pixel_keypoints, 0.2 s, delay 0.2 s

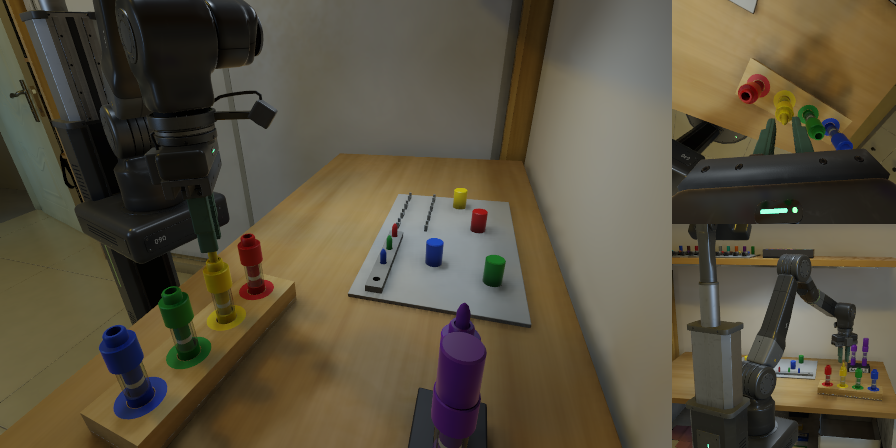R -158 15 456, 5 90 44, 18 43 -89, 23. Base. Camera 370, -5 -90 -44

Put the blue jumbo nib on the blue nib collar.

R409348564423475559423496555 B500500500
